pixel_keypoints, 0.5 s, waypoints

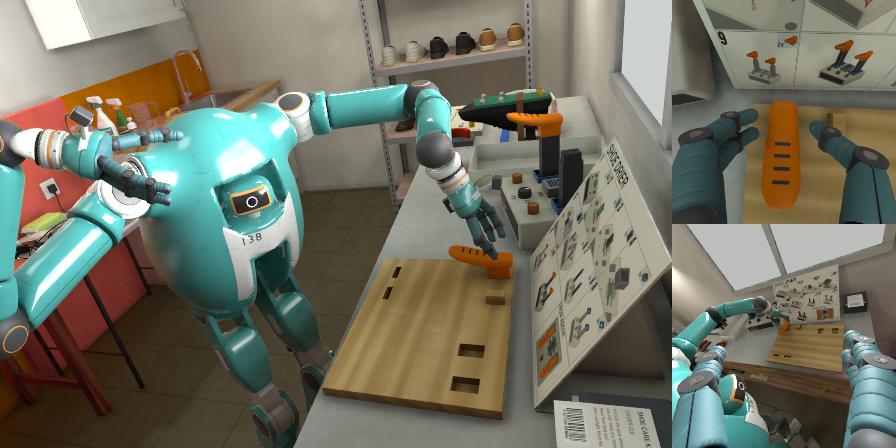R -265 -97 769, 97 9 23, 10 71 -70, 126, tips 0 -75 146, 12 74 147, -12 74 147. L 327 39 1009, 58 79 23, -35 48 -80, 56, tips 0 37 145, 12 -36 146, -12 -36 146. Base. Camera 644, -20 -88 -44

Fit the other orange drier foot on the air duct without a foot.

R250394500 L627479514655561510659530515t500500500i500500500m500500500 B500500500
